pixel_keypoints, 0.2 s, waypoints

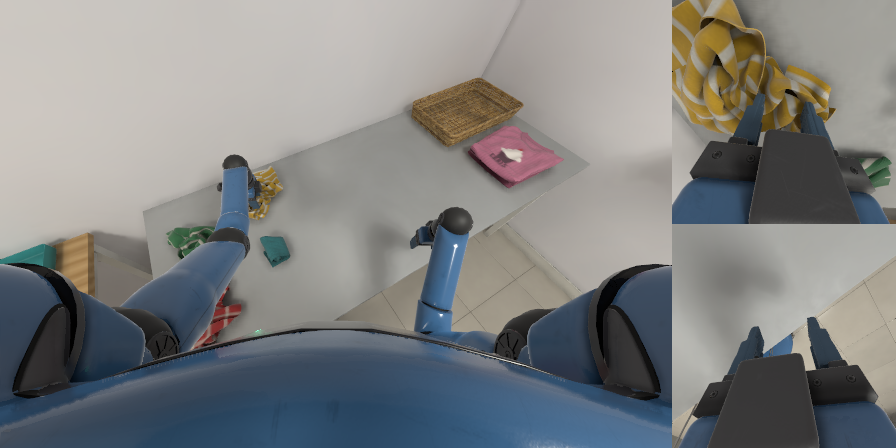R 301 70 776, 0 34 94, 100 0 0, 60. L -338 -101 949, -2 41 91, 11 91 -41, 50. Base. Head 0 60. Camera 1626, 0 -50 -87

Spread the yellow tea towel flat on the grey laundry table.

R600513500 L410440504419475504420454504 B500500500
